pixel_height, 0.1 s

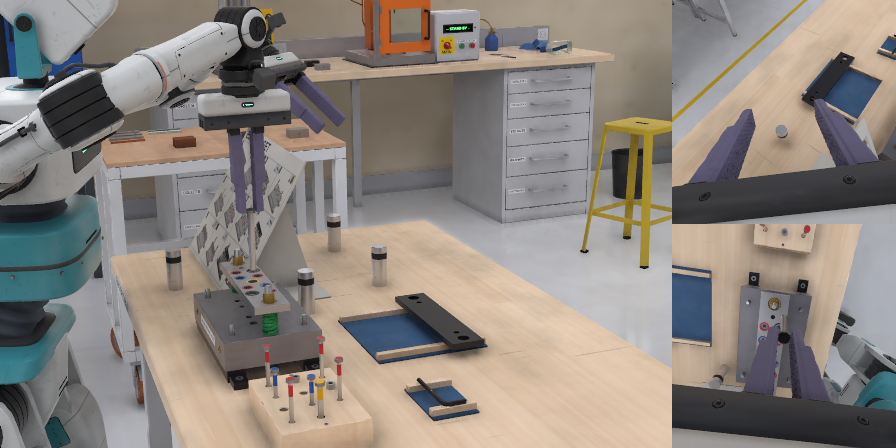R -139 365 1454, 1 100 -1, -95 0 -31, 15. L -24 315 1873, 68 64 -36, -47 0 -88, 72. Base. Camera 636, -1 27 96, 100 3 0

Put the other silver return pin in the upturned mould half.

R247213246501500500485 L327120322500500500500 B500500500
